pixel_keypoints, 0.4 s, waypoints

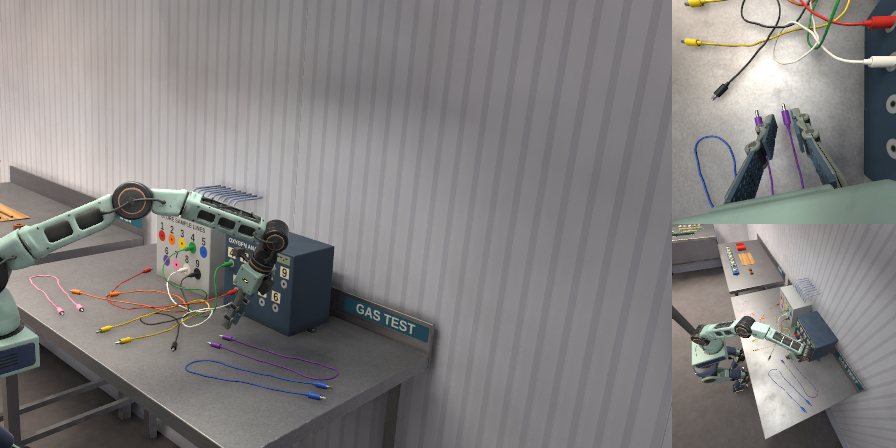R -280 255 1657, -46 80 39, 40 -20 89, 26. Base. Camera 741, 8 -97 -24

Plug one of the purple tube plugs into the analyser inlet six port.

R413606505390660505400651505
